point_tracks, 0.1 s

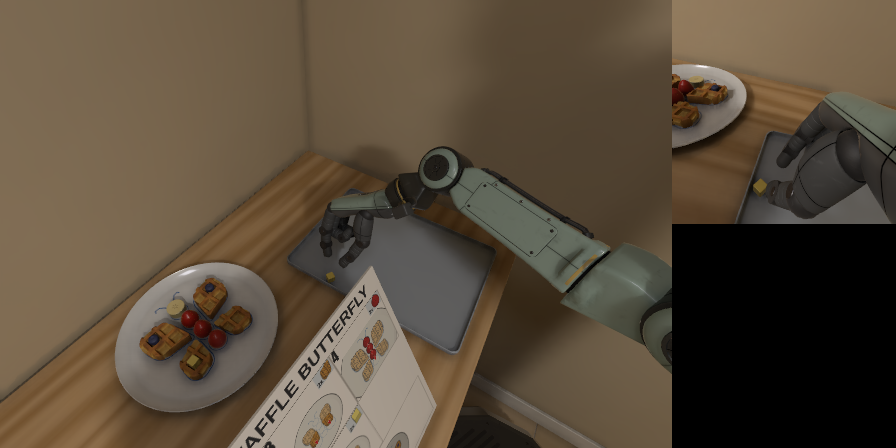R 1 60 665, -30 86 42, -78 -47 41, 8, tips 19 36 148, 21 75 150, 8 52 89, -13 48 79. Base. Camera 593, 2 -67 -74
0: (355.1, 199.7, 0.614)
1: (341.2, 256.7, 0.659)
2: (330.2, 249.5, 0.671)
3: (0.019, 0.036, 0.148)
4: (0.021, 0.075, 0.150)
5: (0.008, 0.052, 0.089)
6: (-0.013, 0.048, 0.079)
base: (0.000, 0.000, 0.000)

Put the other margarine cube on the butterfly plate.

0: (354.7, 212.1, 0.613)
1: (337.7, 267.5, 0.658)
2: (327.2, 258.2, 0.673)
3: (0.019, 0.035, 0.149)
4: (0.021, 0.077, 0.150)
5: (0.008, 0.053, 0.089)
6: (-0.013, 0.048, 0.080)
